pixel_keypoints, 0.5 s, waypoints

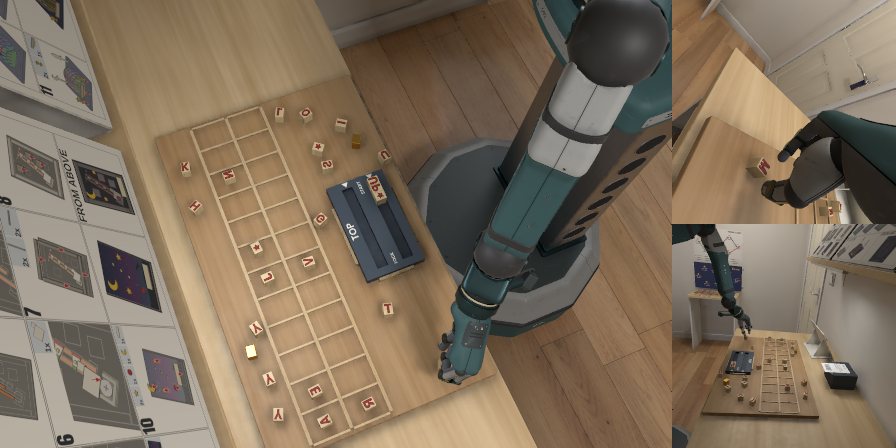R 175 219 1155, -31 35 88, -7 92 -39, 17, tips 15 24 125, 16 69 125, 7 43 74. Base. Camera 1206, 2 -39 -92

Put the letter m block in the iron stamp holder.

R641686516607692514606722517t500506500i500495500m500500500 B500500500
